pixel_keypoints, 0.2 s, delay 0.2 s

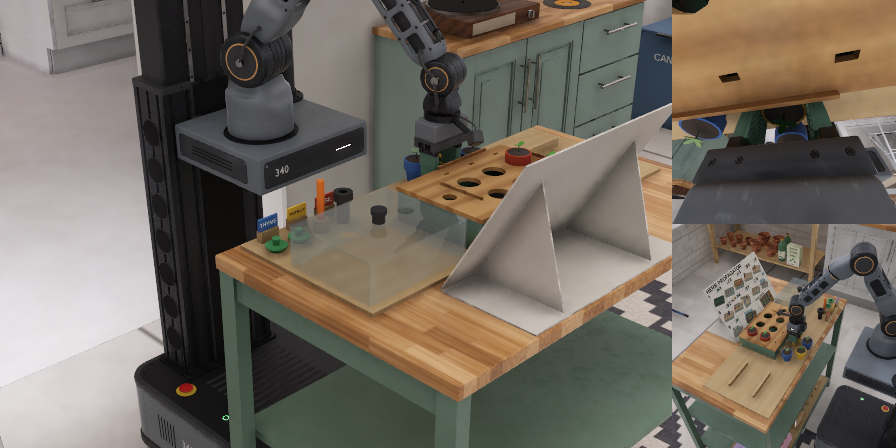R 201 -109 2006, 1 90 44, -73 31 -61, 48. Camera 833, -1 -90 -43

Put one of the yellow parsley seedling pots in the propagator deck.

R604312496612395494592407497
